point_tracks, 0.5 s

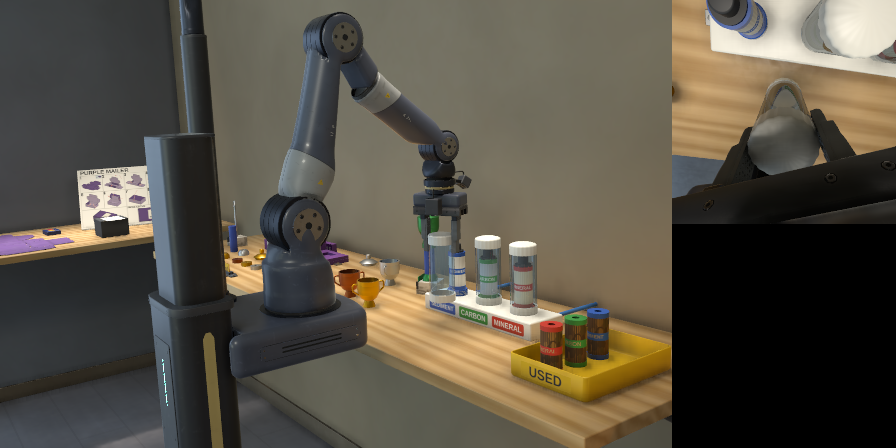R 235 50 1594, 5 98 17, 84 5 -54, 57. Base. Camera 503, -5 -99 -16
0: (438.8, 192.1, 1.574)
1: (424.7, 244.3, 1.615)
2: (456.3, 246.6, 1.574)
base: (0.000, 0.000, 0.000)

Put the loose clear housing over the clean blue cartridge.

0: (440.4, 151.9, 1.582)
1: (429.0, 207.4, 1.585)
2: (454.9, 203.7, 1.618)
